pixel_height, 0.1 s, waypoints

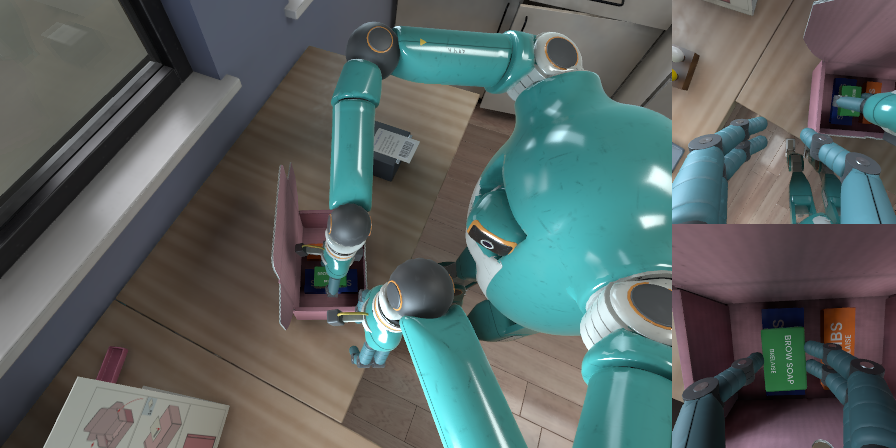R -47 772 284, -20 98 -1, -1 1 100, 43, tips 0 -30 146, 12 30 146, -12 31 147. L 14 632 128, -27 96 -1, -4 0 100, 36, tips 0 27 146, 12 -26 147, -12 -26 146. Base. Camera 824, -4 88 47, 100 4 0

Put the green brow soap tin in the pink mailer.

R329276039500500500505t500497500i500503500m500503500 L360333192500500500499t500500500i500500500m500501500 B500500500
